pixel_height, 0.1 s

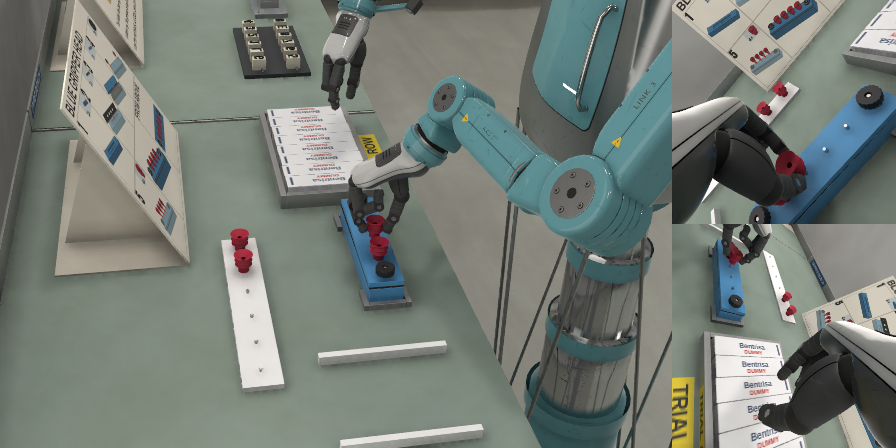R 31 673 1442, 0 100 0, -52 0 -85, 20, tips 15 22 124, 16 71 125, 6 43 74. L 77 730 1136, 0 100 0, 100 0 1, 10, tips 15 -29 124, 15 -63 125, 6 -45 63. Base. Camera 805, 2 54 84, 100 -3 0

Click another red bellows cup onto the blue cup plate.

R342096132500500500499t500500500i500500500m500500500 L374224074500500500490t501482495i503518494m500500500
